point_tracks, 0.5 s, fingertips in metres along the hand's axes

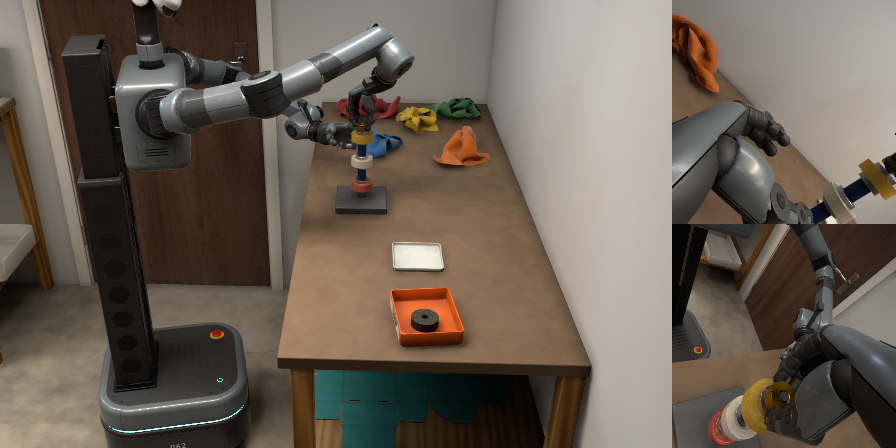R 70 -264 1921, 1 87 49, -62 -38 69, 25, tips 17 26 123, 25 68 124, 6 67 125, -13 41 63. L 35 -240 2106, 25 47 -85, -97 12 -22, 68, tips 16 -4 123, 27 -89 125, 6 -89 124, -13 -41 66. Camera 934, 0 -88 -48
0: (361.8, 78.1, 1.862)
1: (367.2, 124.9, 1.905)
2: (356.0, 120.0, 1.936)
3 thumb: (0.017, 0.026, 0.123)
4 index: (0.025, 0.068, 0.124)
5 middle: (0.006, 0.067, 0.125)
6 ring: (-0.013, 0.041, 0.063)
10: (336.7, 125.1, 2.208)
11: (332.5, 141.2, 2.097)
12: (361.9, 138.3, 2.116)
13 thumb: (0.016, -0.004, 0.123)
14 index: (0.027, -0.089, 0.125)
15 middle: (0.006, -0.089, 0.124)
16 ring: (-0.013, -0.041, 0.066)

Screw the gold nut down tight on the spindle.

0: (361.4, 78.2, 1.862)
1: (360.6, 124.7, 1.907)
2: (361.8, 120.5, 1.933)
3 thumb: (0.019, 0.044, 0.119)
4 index: (0.024, 0.060, 0.122)
5 middle: (0.006, 0.057, 0.122)
6 ring: (-0.013, 0.041, 0.058)
10: (336.7, 125.1, 2.208)
11: (332.6, 141.2, 2.096)
12: (361.8, 138.3, 2.116)
13 thumb: (0.017, -0.005, 0.123)
14 index: (0.028, -0.089, 0.124)
16 ring: (-0.013, -0.041, 0.067)
